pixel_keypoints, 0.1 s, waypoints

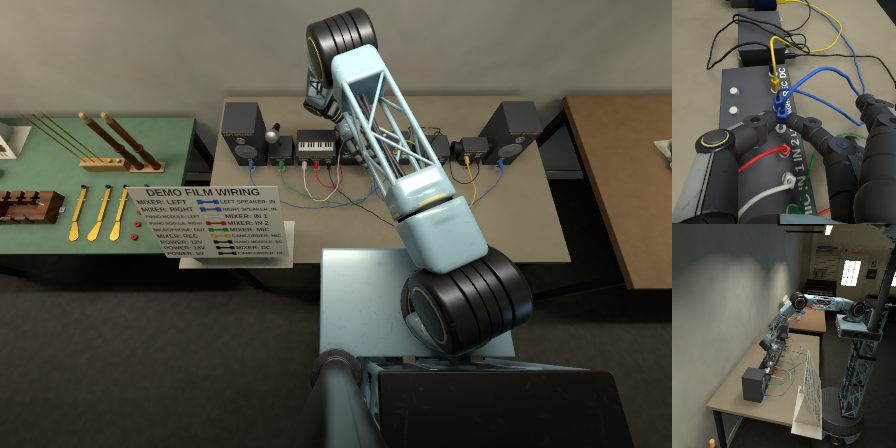R 148 -321 1184, 75 36 55, -18 91 -36, 8, tips 0 -20 176, 30 94 176, 0 11 178, -30 94 176. Base. Head 0 69. Camera 1105, 0 -36 -93

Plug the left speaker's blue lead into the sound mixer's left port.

R514356512536377510536383514t500515494i500500500m500479490r500500500 B500500500 E501495
